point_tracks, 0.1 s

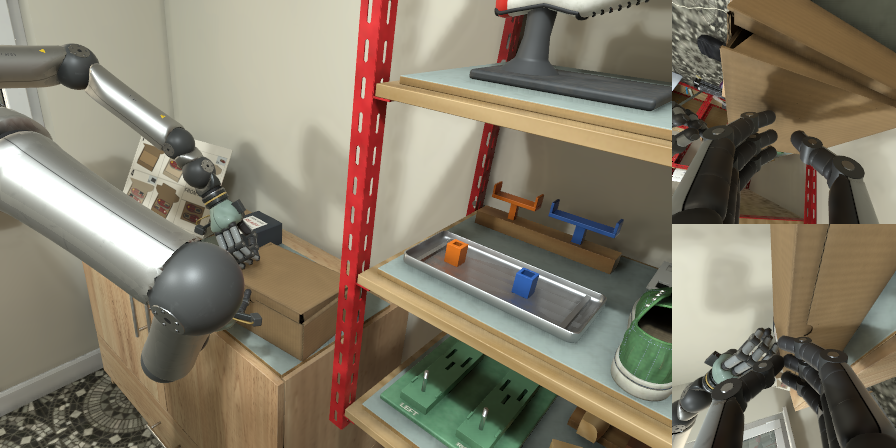R -215 144 1036, 16 -18 97, -12 97 20, 0, tips 0 -9 144, 23 3 146, 0 6 147, -23 2 146. L -206 77 1157, 50 86 12, 32 -31 90, 14, tips 0 17 145, 23 -18 148, 0 -15 147, -23 -15 146. Base. Camera 755, 6 -89 -44
0: (213.0, 309.0, 0.919)
1: (236.1, 285.2, 1.034)
2: (235.4, 293.9, 1.038)
3: (0.000, -0.009, 0.144)
4: (0.023, 0.003, 0.146)
5: (0.000, 0.006, 0.147)
6: (-0.023, 0.002, 0.146)
10: (223.7, 212.3, 1.143)
11: (253.2, 252.3, 1.173)
12: (246.6, 257.5, 1.142)
13: (0.000, 0.017, 0.145)
14: (0.023, -0.018, 0.148)
15: (0.000, -0.015, 0.147)
16: (-0.023, -0.015, 0.146)
base: (0.000, 0.000, 0.000)

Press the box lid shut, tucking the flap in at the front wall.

0: (211.7, 309.4, 0.901)
1: (235.2, 284.9, 1.015)
2: (234.6, 293.8, 1.019)
3: (0.000, -0.006, 0.143)
4: (0.023, 0.002, 0.146)
5: (0.000, 0.003, 0.146)
10: (222.5, 218.6, 1.146)
11: (252.1, 258.3, 1.176)
12: (245.5, 263.6, 1.146)
14: (0.023, -0.019, 0.149)
